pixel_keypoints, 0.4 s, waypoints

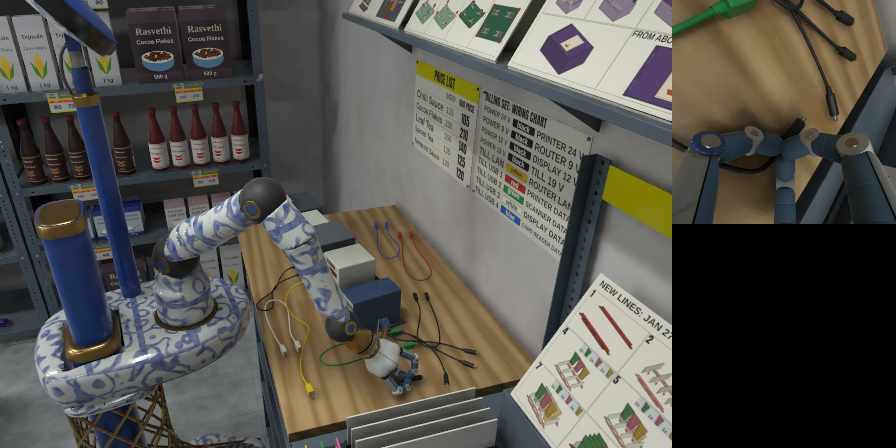R 178 374 1285, 66 60 45, 53 5 -84, 1, tips 0 -10 133, 5 3 131, -8 6 133. Base. Camera 1790, -2 -89 -46

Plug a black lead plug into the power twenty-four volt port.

R538674484571704480575707484t500508495i493496495m509493492 B500500500
